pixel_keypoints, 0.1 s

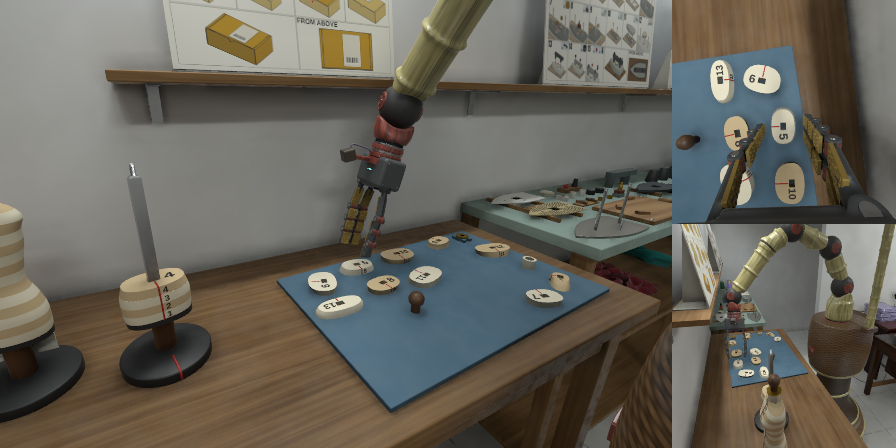R 48 36 726, -27 94 22, -42 -32 85, 61. Camera 355, 1 -94 -34

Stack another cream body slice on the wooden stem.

R539455506531547506514525506
